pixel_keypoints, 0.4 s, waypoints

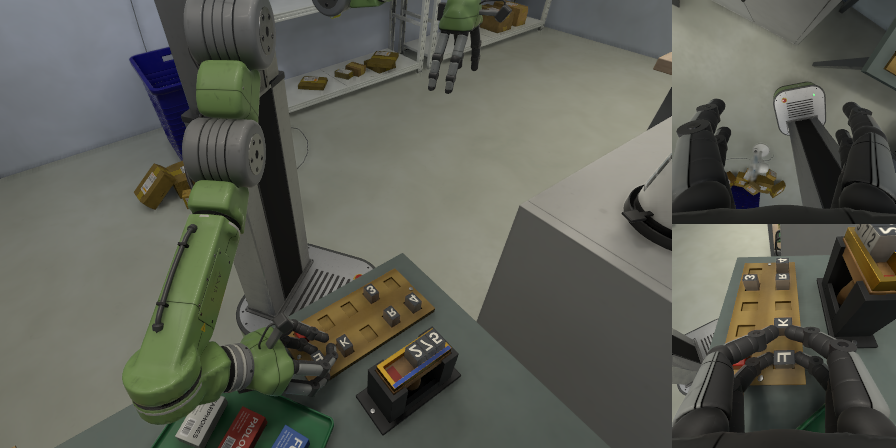R -23 208 636, 69 11 71, 55 56 -62, 5, tips 18 -13 144, 18 9 143, -18 19 146, -18 -19 146. L 256 -324 847, 6 77 63, -57 55 -61, 126, tips 18 74 147, 18 -74 147, -18 -74 147, -18 74 147. Base. Camera 1416, -5 -72 -69

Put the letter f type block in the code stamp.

R417675454478654460490684441t500495502i500510503m500499500r500502500 L624184500603292500629261500 B500500500
